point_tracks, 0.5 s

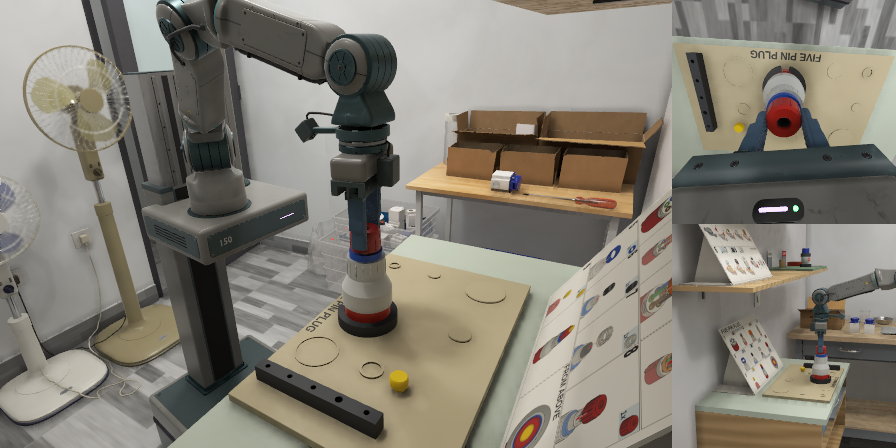R 43 14 581, 6 92 38, 43 -37 83, 41. Camera 394, -6 -92 -38
0: (362.3, 149.2, 0.536)
1: (356.9, 241.8, 0.556)
2: (372.8, 225.2, 0.606)

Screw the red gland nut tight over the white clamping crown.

0: (362.5, 149.2, 0.535)
1: (360.1, 244.2, 0.548)
2: (369.9, 223.3, 0.613)
